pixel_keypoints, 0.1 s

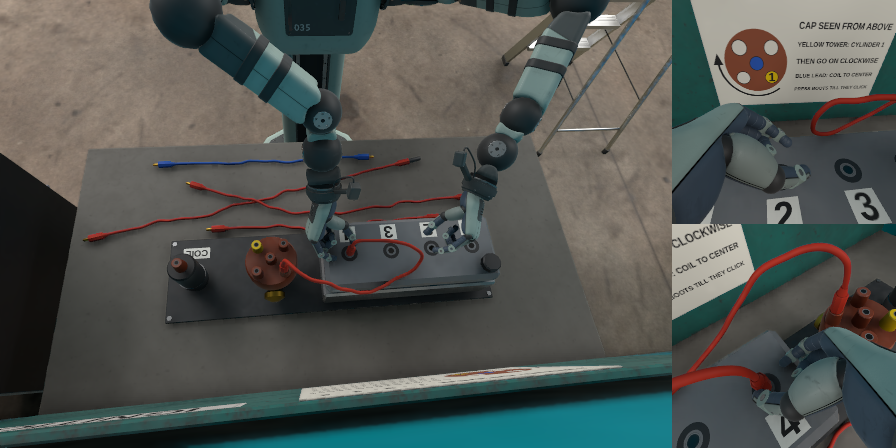R 13 49 719, 61 60 53, -75 66 12, 22, tips 17 16 104, 12 66 104, 6 37 63, -9 34 55. L 192 32 715, -76 46 45, -34 -88 32, 15, tips 13 -20 105, 12 -59 105, 5 -36 62, -8 -34 55. Base. Camera 829, 7 -37 -92

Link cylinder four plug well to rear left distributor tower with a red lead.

R469474498514525498500544490t508504500i500498501m500500499r500500500 L654479501t500500500i500501500m500500500r500500500 B500500500
